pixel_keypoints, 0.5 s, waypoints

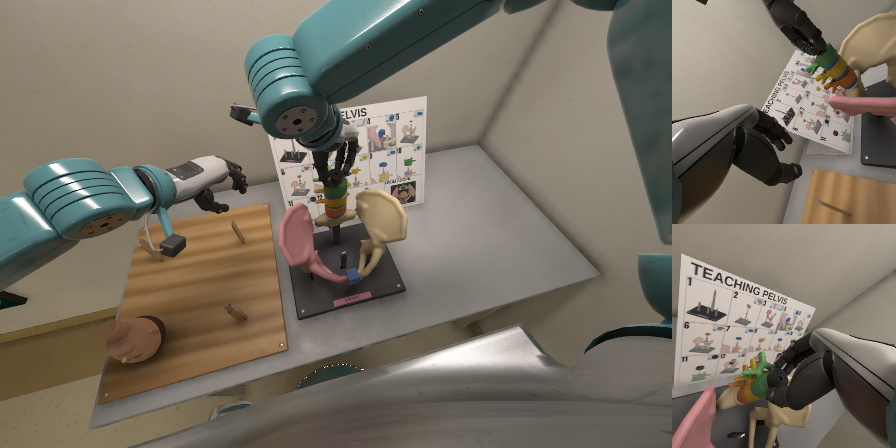R -2 -95 449, 0 58 82, 56 -68 48, 31, tips 15 23 124, 24 70 125, 6 70 125. L -207 -53 473, 2 28 96, -50 84 -23, 32, tips 15 -23 125, 23 -70 126, 7 -70 125. Base. Head -15 55. Camera 577, 0 -57 -82

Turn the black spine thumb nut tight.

R498332497505438493492411504t501498500i500502500m500502500 L359412500388472501401444498t500500500i500500500m500499500 B500500500
